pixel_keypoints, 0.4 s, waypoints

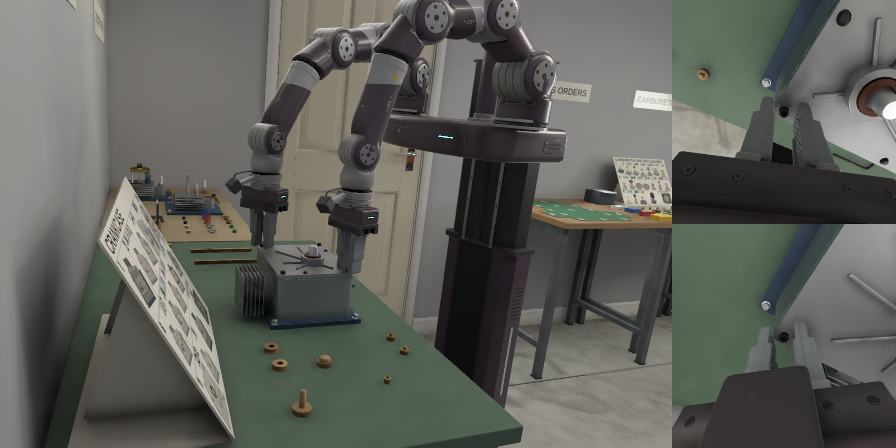R -163 38 1153, -8 97 23, 87 18 -45, 22. L 26 81 1034, -8 97 23, -63 -23 74, 23. Base. Camera 426, 8 -97 -23

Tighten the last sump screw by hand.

R423430518410505521431513515 L528459470511545476534557466 B500500500
